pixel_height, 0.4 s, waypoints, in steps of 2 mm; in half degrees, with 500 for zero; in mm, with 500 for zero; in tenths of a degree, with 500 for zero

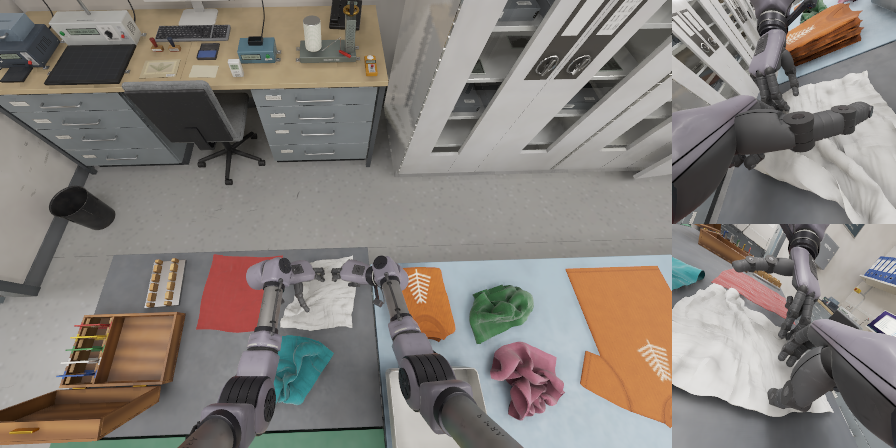R 27 954 202, -27 96 1, -91 -26 33, 43, tips 16 18 124, 23 76 125, 5 76 125, -11 40 66, -27 38 60. L -101 933 188, 5 99 -9, -90 0 -43, 74, tips 108 -14 78, 26 -102 125, 5 -104 125, -10 -31 73, -27 -38 59. Base. Camera 1777, 0 91 41, 100 0 0

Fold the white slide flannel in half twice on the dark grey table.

R342284410500501500503t500497501i500500500m500500500r500500500l500500500 L307283422t500500500i500500501m500501500r500500500l500500500 B511501501
